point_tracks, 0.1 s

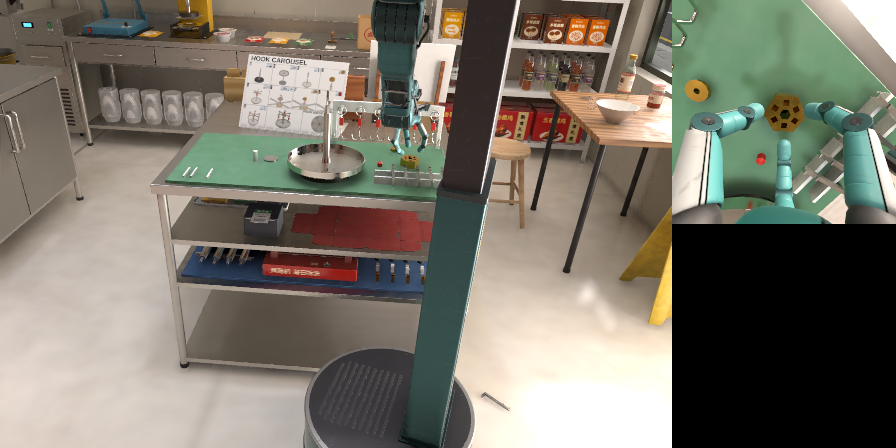R 256 -265 1878, 16 84 52, 6 52 -85, 54, tips 0 -36 152, 31 18 152, -31 18 152. Base. Camera 1558, 4 -87 -49
0: (405.6, 114.2, 1.816)
1: (406.9, 142.6, 1.910)
2: (410.6, 151.1, 1.847)
3: (0.000, -0.036, 0.152)
4: (0.031, 0.018, 0.152)
5: (-0.031, 0.018, 0.152)
base: (0.000, 0.000, 0.000)

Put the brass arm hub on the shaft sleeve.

0: (412.6, 115.8, 1.821)
1: (408.7, 144.6, 1.918)
2: (411.1, 154.0, 1.842)
3: (0.000, -0.042, 0.152)
4: (0.037, 0.021, 0.152)
5: (-0.037, 0.021, 0.152)
